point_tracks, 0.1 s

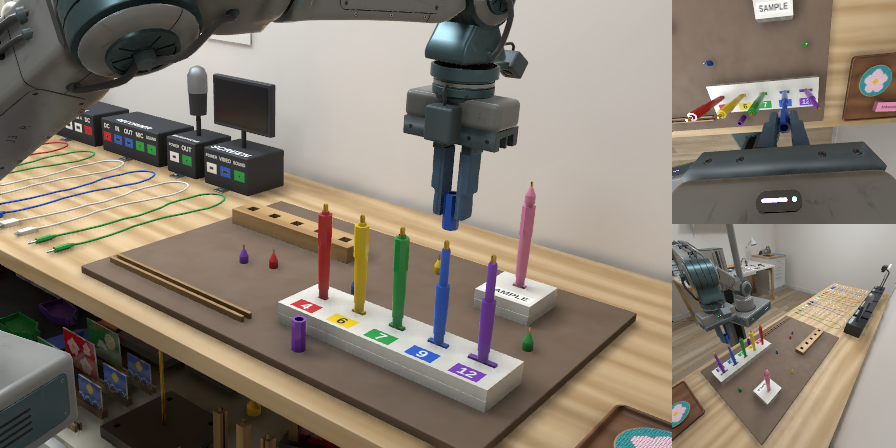R 126 -20 860, -4 94 34, 77 25 -59, 16. Camera 1281, 3 -94 -35
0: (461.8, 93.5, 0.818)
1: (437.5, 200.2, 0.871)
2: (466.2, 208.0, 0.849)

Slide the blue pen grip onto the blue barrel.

0: (459.9, 97.6, 0.817)
1: (442.0, 206.1, 0.864)
2: (457.8, 210.4, 0.852)
